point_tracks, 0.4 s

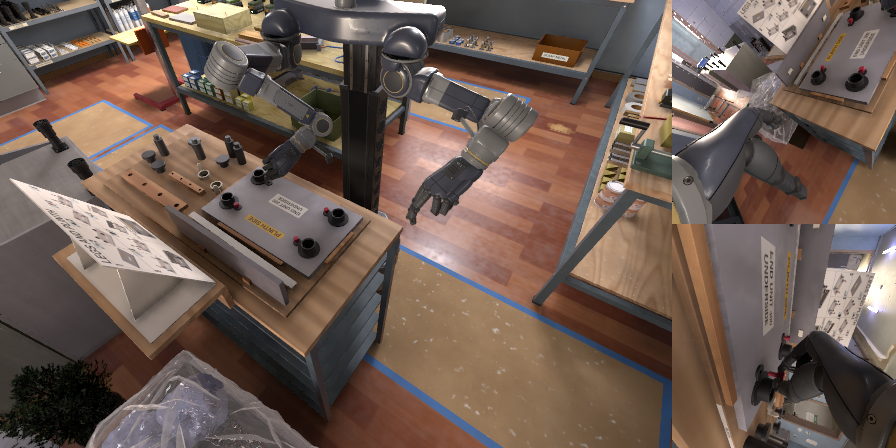R -221 -161 1060, -73 26 63, -28 72 -63, 4, tips 15 32 124, 16 57 126, 7 44 66, -10 42 58, -22 41 53. L 223 -34 739, 4 66 75, 92 -32 24, 96, tips 15 12 123, 23 -106 124, 6 -106 125, -10 -40 66, -22 -39 60. Base. Camera 1605, -4 -67 -75
0: (291.1, 159.7, 0.984)
1: (268.9, 171.5, 1.067)
2: (265.9, 176.0, 1.052)
3: (0.015, 0.032, 0.124)
4: (0.016, 0.057, 0.126)
5: (0.007, 0.044, 0.066)
6: (-0.010, 0.042, 0.058)
7: (-0.022, 0.041, 0.053)
10: (443.9, 166.4, 0.650)
11: (453.8, 200.3, 0.753)
12: (410.9, 216.1, 0.726)
13: (0.015, 0.012, 0.123)
14: (0.023, -0.106, 0.124)
15: (0.006, -0.106, 0.125)
16: (-0.010, -0.040, 0.066)
17: (-0.022, -0.039, 0.060)
base: (0.000, 0.000, 0.000)

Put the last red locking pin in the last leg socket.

0: (291.3, 160.3, 0.987)
1: (268.7, 172.2, 1.068)
2: (266.2, 176.1, 1.056)
3: (0.016, 0.038, 0.123)
4: (0.017, 0.051, 0.124)
7: (-0.021, 0.041, 0.053)
10: (443.8, 166.3, 0.650)
11: (453.8, 200.2, 0.753)
12: (410.9, 216.0, 0.726)
17: (-0.021, -0.039, 0.059)
